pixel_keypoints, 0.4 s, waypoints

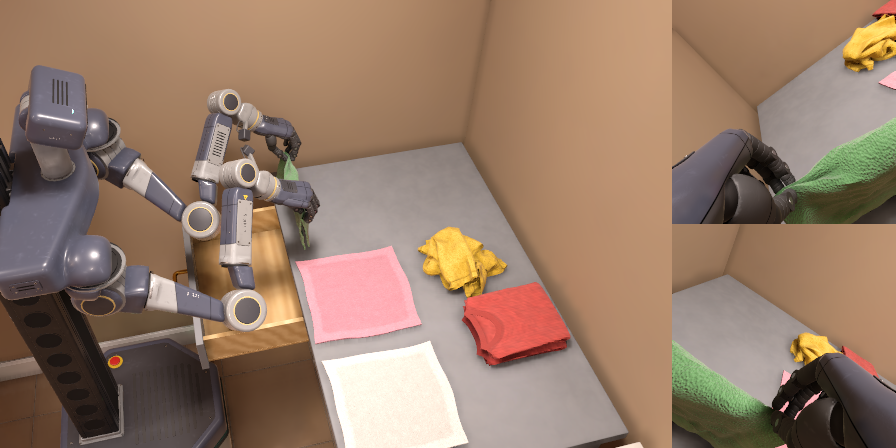R -86 -33 1679, 12 57 81, 96 -26 4, 0, tips 18 46 121, 22 62 126, 4 58 125, -13 53 122, -28 55 109. L -135 -182 1821, 16 68 71, -96 28 -6, 2, tips 17 -44 121, 21 -62 126, 4 -61 126, -13 -54 122, -28 -55 109. Base. Camera 2180, 0 -68 -73

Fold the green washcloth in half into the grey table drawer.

R439456487444501488453498488t501519490i499482493m501492496r500501500l500501500 L424365488432418489437416489t502480490i500518492m500510496r500500500l500499500 B499500500
